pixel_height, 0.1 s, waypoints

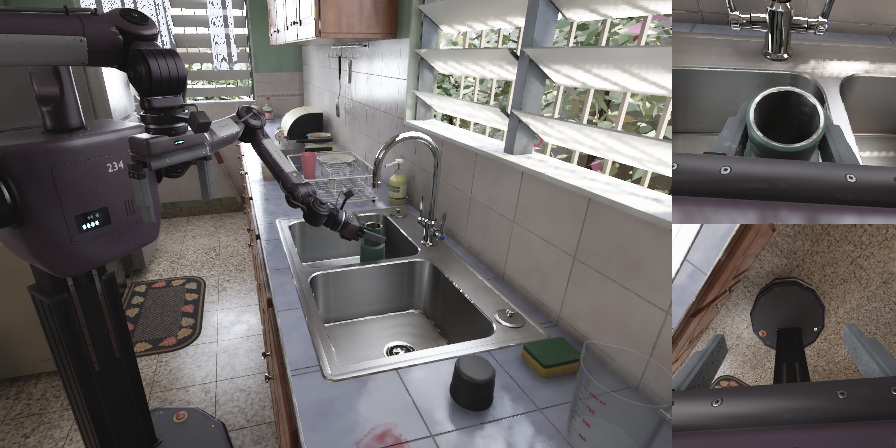R -267 236 637, 0 100 0, -51 0 -86, 110. L 128 518 1111, 89 42 15, 17 -1 -99, 55. Camera 569, 0 40 92, 100 0 0

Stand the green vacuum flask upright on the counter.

R179202333500500500500 L377234051500500499490
